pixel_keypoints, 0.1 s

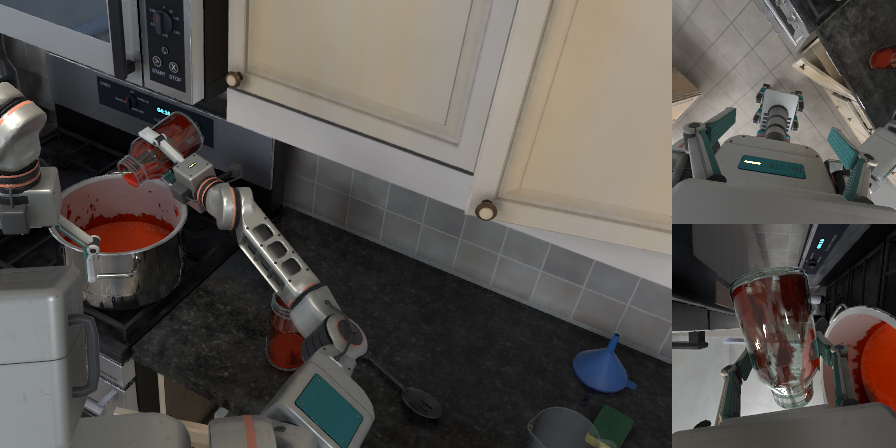R -387 -150 1547, -72 -46 52, 9 68 73, 95. L -437 82 1056, -10 79 60, 98 -3 20, 144. Camera 2115, 10 -79 -60

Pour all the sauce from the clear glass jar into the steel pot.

R353429499312367504325418495 L188484499
